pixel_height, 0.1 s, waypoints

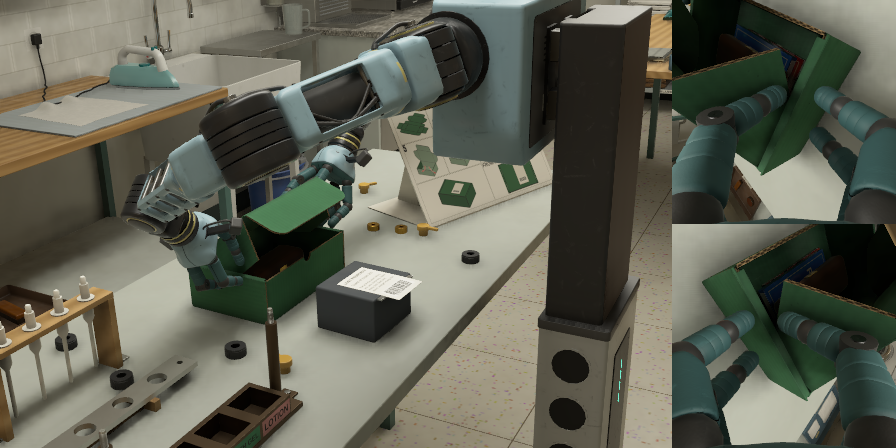R -59 559 1509, -39 70 -60, -66 -66 -35, 17, tips 19 -29 131, 19 3 128, -19 66 132, -19 -29 131. L -198 559 1284, 37 71 60, -3 66 -75, 19, tips 19 30 131, 19 -6 132, -19 -66 131, -19 30 131. Base. Camera 662, -1 36 93, 100 4 0

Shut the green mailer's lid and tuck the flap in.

R315212103500499500502t500500500i500501502m500491503r500500500 L215254126500498499503t500501500i500498501m500498499r500500500 B500500500
